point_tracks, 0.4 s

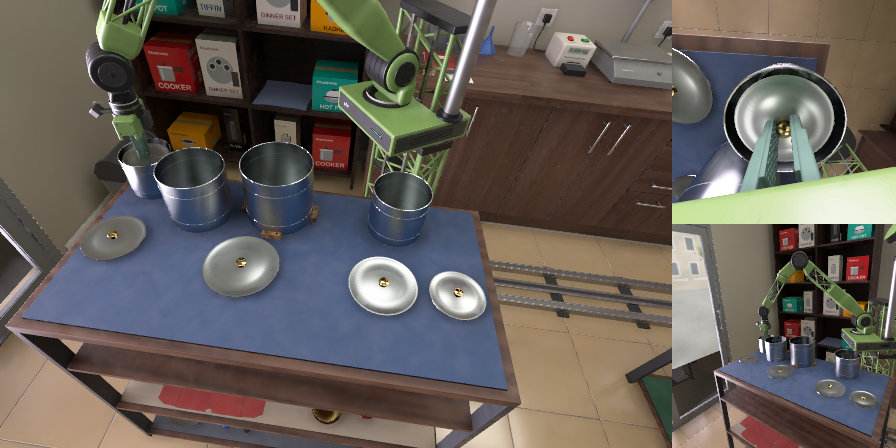R -518 -184 961, -6 69 72, -19 -72 67, 16. Base. Camera 1610, 6 -69 -72
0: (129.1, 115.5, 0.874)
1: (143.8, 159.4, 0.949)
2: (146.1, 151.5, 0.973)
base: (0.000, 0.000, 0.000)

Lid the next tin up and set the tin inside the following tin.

0: (129.1, 115.6, 0.875)
1: (144.3, 157.7, 0.955)
2: (145.6, 153.4, 0.968)
